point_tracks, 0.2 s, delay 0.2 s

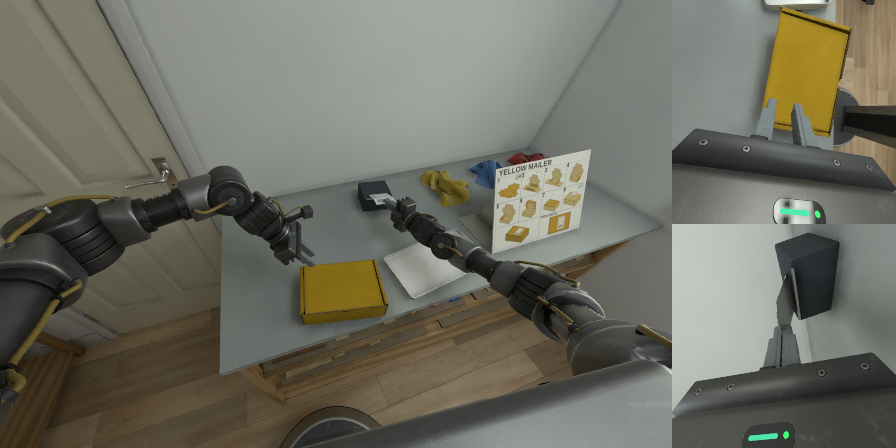R 189 -80 884, -46 -51 72, 3 81 59, 0. L -70 93 657, 50 56 66, 11 72 -69, 22. Base. Head -11 46. Camera 1519, 0 -69 -72
0: (408.3, 217.5, 0.797)
1: (386.4, 199.0, 0.878)
2: (385.9, 203.7, 0.890)
10: (281.2, 233.6, 0.578)
11: (309.7, 263.3, 0.643)
12: (309.2, 250.7, 0.672)
base: (0.000, 0.000, 0.000)
head: (-0.195, 0.807)

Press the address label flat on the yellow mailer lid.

0: (417.9, 227.2, 0.701)
1: (392.2, 205.4, 0.781)
2: (391.5, 210.5, 0.793)
10: (281.3, 233.7, 0.578)
11: (309.7, 263.3, 0.643)
12: (309.2, 250.7, 0.672)
